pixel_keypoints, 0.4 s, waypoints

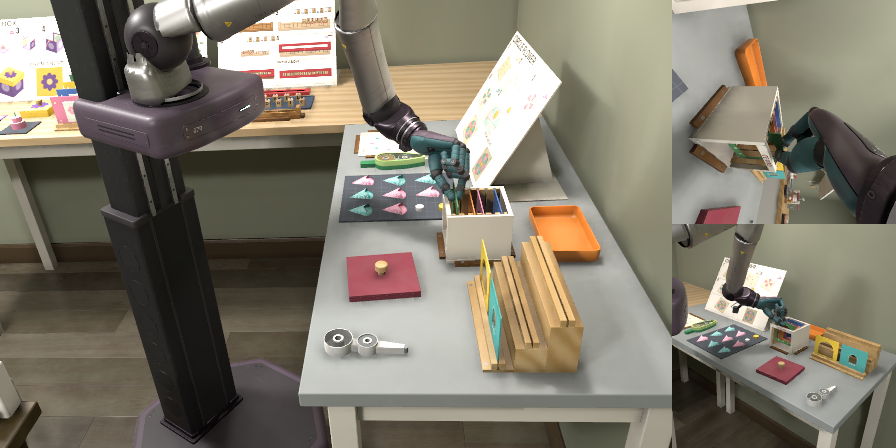R 225 -56 1159, 10 93 -36, 96 -19 -22, 0, tips 15 40 124, 17 52 125, 7 45 62, -10 43 56, -22 41 51. Base. Camera 669, -8 -86 -50

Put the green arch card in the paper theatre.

R607372501612457501623454501t502509497i501491497m500500500r500500500l500500500 B500500500
